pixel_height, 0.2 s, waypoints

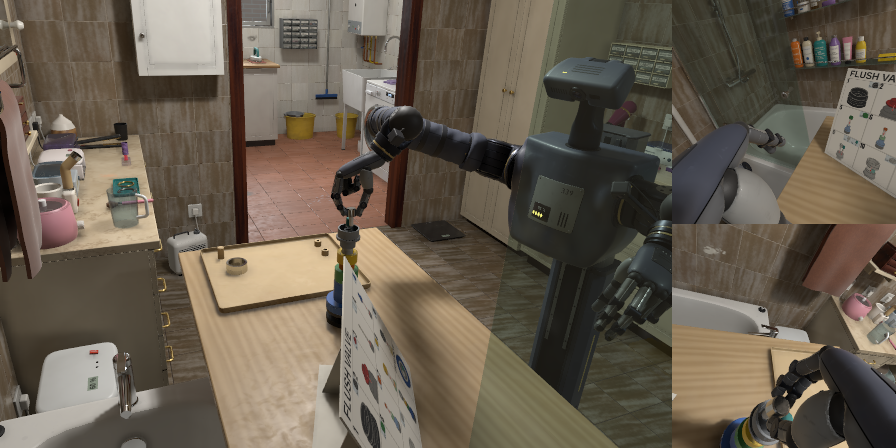R 52 436 1074, -1 98 -19, -99 1 12, 15, tips 14 31 124, 24 63 125, 6 60 126, -11 42 56, -22 42 51. L 427 436 678, -48 88 -3, 37 23 90, 96, tips 15 13 123, 24 -105 124, 6 -106 125, -10 -40 66, -21 -39 59. Base. Camera 727, 2 40 92, 100 -4 0

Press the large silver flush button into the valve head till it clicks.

R350209290505500501485t501508498i499494498m500497499r500500500l501499501 L602315291t500500500i500500500r500500499l500500500 B500500500
